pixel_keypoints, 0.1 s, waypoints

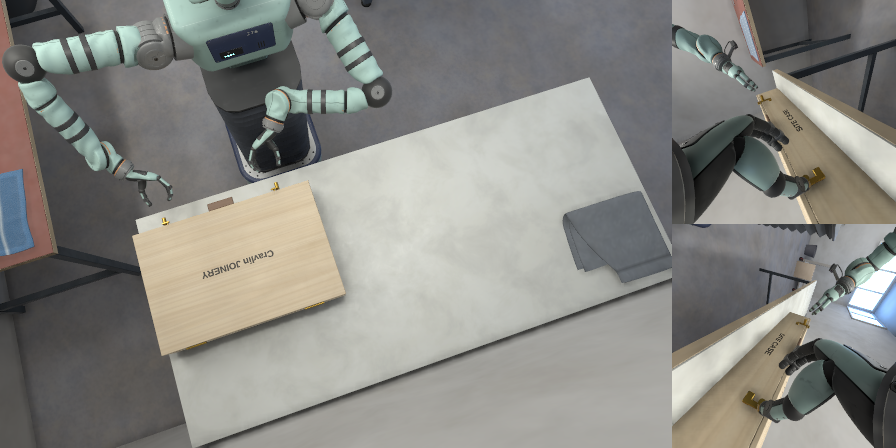R -546 -74 1370, 27 89 36, 95 -31 7, 48, tips 12 9 104, 18 70 105, 4 70 105. L -213 -183 1396, 26 90 36, 95 -31 7, 50, tips 13 -8 104, 18 -71 105, 3 -71 105. Base. Camera 2243, 1 -20 -98

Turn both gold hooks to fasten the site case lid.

R306405500311466500335454500t500495500i500504500m500504500 L418354500443403500419415500t500505500i500496500m500495500 B500500500
